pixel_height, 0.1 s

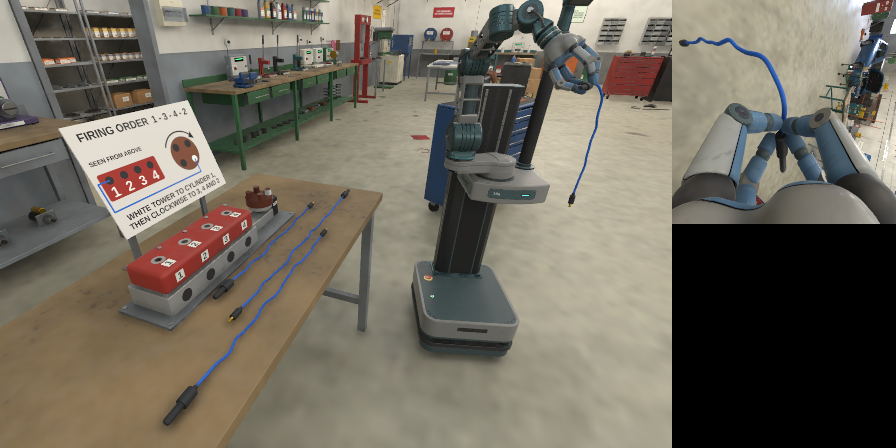R 701 116 1009, 51 62 -60, -27 -55 -79, 11, tips 0 -16 153, 8 0 153, 0 14 153, -24 0 157. Base. Camera 617, 0 49 87, 100 0 0

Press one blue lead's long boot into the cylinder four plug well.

R589082501500500500489t500520489i475500479m500470479r540500472 B515500486
